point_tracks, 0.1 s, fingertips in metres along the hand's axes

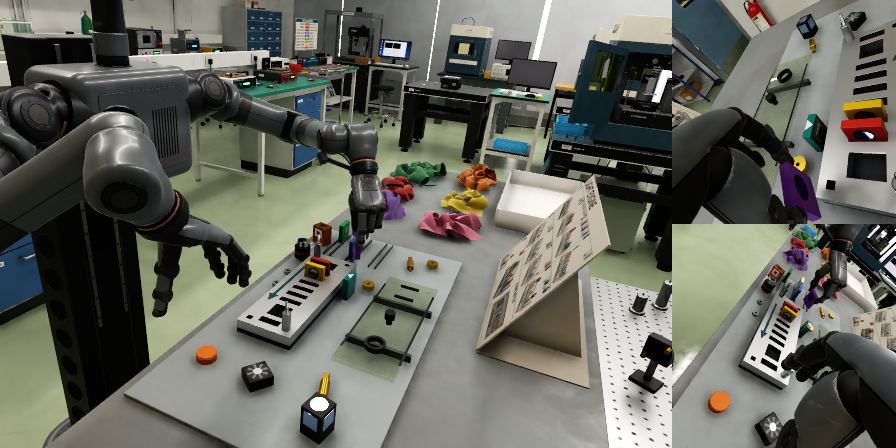R -197 91 654, -8 91 39, 53 -29 79, 96, tips 17 -13 122, 29 106 123, 6 107 125, -18 107 121. L 53 27 1046, -8 91 41, -28 -41 87, 22, tips 16 -22 123, 26 -75 125, 6 -45 63, -14 -42 57. Base. Camera 545, 7 -91 -40
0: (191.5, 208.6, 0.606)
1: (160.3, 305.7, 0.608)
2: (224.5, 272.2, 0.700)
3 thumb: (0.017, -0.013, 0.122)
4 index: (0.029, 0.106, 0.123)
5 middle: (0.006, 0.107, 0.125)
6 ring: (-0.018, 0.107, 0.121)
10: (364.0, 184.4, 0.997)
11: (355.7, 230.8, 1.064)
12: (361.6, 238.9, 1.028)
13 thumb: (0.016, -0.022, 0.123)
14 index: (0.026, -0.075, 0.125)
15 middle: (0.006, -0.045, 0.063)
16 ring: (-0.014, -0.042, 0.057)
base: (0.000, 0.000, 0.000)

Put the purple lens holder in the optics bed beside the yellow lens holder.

0: (191.4, 208.5, 0.606)
1: (160.3, 305.7, 0.608)
2: (224.5, 272.2, 0.700)
4 index: (0.029, 0.106, 0.124)
10: (357.1, 183.1, 0.980)
11: (349.4, 232.0, 1.039)
12: (354.8, 237.0, 1.017)
13 thumb: (0.020, -0.041, 0.119)
14 index: (0.025, -0.057, 0.121)
15 middle: (0.006, -0.044, 0.064)
16 ring: (-0.013, -0.042, 0.057)
